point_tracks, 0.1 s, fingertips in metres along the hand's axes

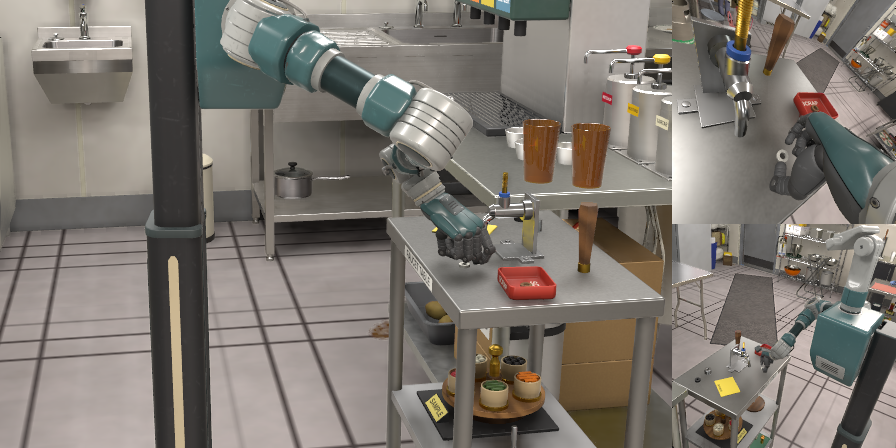R 234 72 1960, 10 90 42, 79 19 -58, 17, tips 17 25 106, 17 69 107, 6 43 74, -10 41 66, -21 39 60. Base. Camera 652, 1 -96 -30
0: (461.1, 202.5, 1.909)
1: (455.4, 260.6, 1.971)
2: (472.9, 264.8, 1.950)
3 thumb: (0.017, 0.025, 0.106)
4 index: (0.017, 0.069, 0.107)
5 middle: (0.006, 0.043, 0.074)
6 ring: (-0.010, 0.041, 0.066)
7 little: (-0.021, 0.039, 0.060)
base: (0.000, 0.000, 0.000)

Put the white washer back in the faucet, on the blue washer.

0: (460.9, 205.4, 1.911)
1: (455.3, 263.4, 1.973)
2: (472.8, 267.7, 1.952)
3 thumb: (0.017, 0.024, 0.106)
4 index: (0.018, 0.070, 0.108)
7 little: (-0.021, 0.039, 0.059)
